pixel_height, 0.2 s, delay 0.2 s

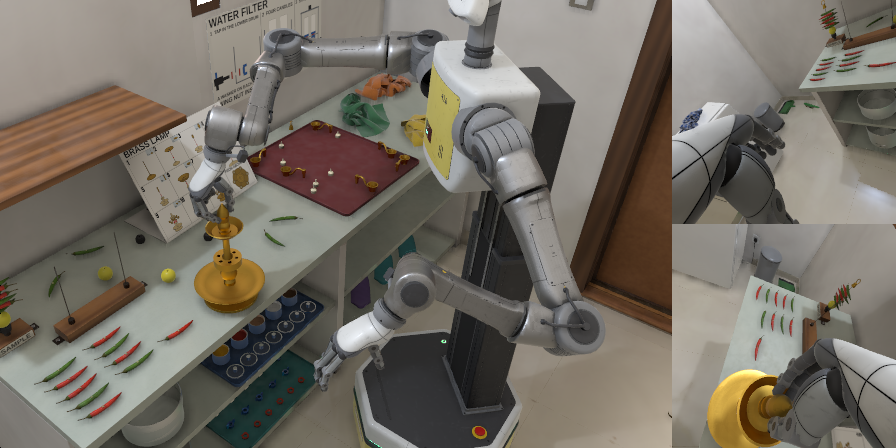R -261 912 1260, 31 94 16, -82 35 -45, 24, tips 15 29 134, 26 68 136, 7 69 136, -11 47 60. L 53 966 819, 0 100 0, 95 0 32, 104, tips 9 10 133, 25 -112 135, 7 -113 135, -11 -113 131. Base. Camera 1189, 1 60 80, 100 -2 0

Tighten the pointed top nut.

R221211276501605500485t501513497i499494498m499492497r500499500 L350367224 B500500500
